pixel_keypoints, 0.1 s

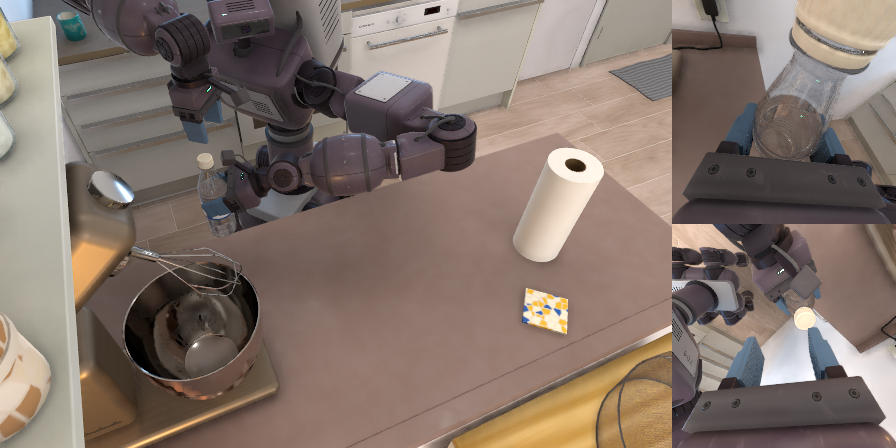R -253 -190 908, 0 66 75, -27 73 -63, 56. L -267 -58 1011, -94 29 19, -10 -76 65, 61. Camera 1783, 0 -66 -75

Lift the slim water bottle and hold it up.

R355269498379336498359370499 L430418512382424512380460517
